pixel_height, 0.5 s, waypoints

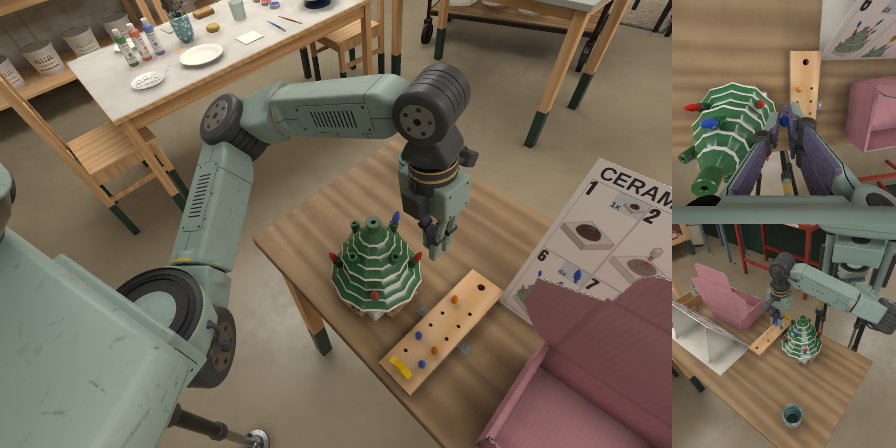R 108 476 329, 11 99 -8, 63 -13 -76, 11. Base. Camera 650, -9 78 62, 99 11 0

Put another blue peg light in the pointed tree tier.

R386189236494527489497 B500500500
